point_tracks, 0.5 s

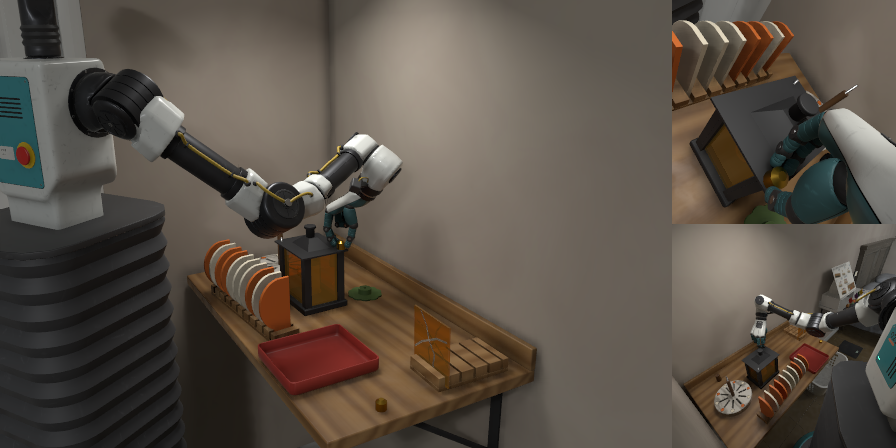R 13 43 1511, 1 95 30, -86 -14 48, 18, tips 15 30 124, 24 63 125, 6 62 125, -9 40 66, -21 39 60. Base. Camera 666, -1 -95 -30
0: (340.0, 192.9, 1.476)
1: (347.0, 241.8, 1.502)
2: (333.6, 239.4, 1.520)
3: (0.015, 0.030, 0.124)
4: (0.024, 0.063, 0.125)
5: (0.006, 0.062, 0.125)
6: (-0.009, 0.040, 0.066)
7: (-0.021, 0.039, 0.060)
base: (0.000, 0.000, 0.000)

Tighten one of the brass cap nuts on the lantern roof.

0: (339.6, 193.2, 1.474)
1: (341.0, 242.2, 1.501)
2: (339.3, 239.6, 1.520)
3: (0.016, 0.041, 0.121)
4: (0.023, 0.058, 0.124)
5: (0.006, 0.059, 0.123)
6: (-0.010, 0.040, 0.062)
7: (-0.020, 0.039, 0.056)
